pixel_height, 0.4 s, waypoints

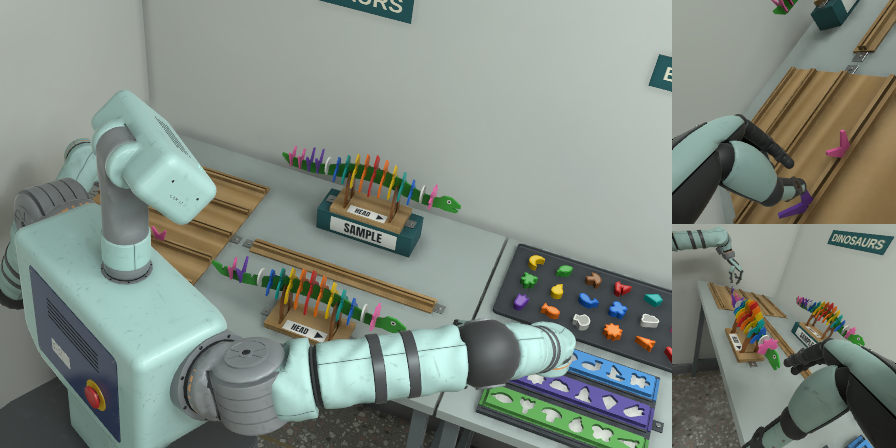R 292 1182 1043, -45 89 2, -29 -17 94, 81, tips 13 -10 103, 18 89 104, 3 90 105. L -351 1266 1506, 2 100 -1, -58 0 -81, 6, tips 12 -26 105, 13 -53 106, 5 -36 62. Base. Camera 1354, 5 65 76, 100 -7 0

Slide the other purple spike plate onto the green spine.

R454358172t500500500i500500500 L116204070501474502501t500500500i500500500m500500500 B500500500
